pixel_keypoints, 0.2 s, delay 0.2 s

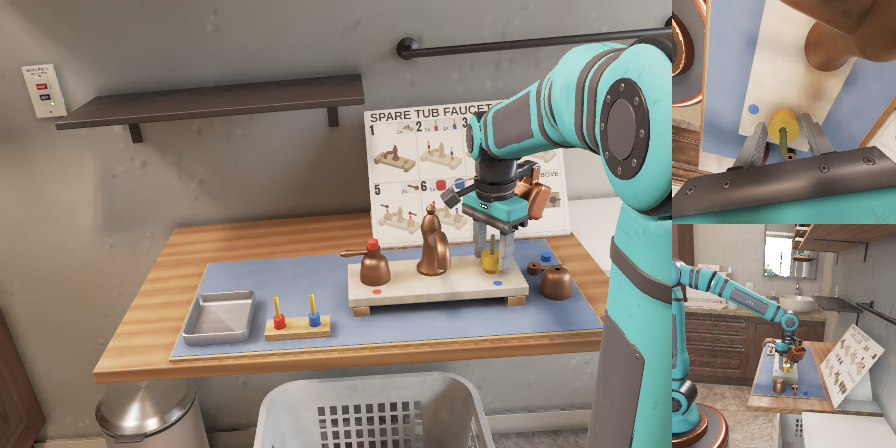R 279 58 1030, 9 90 44, -52 -33 79, 48. Camera 1364, -9 -90 -44

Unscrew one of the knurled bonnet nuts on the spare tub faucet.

R656455499650561499656533501
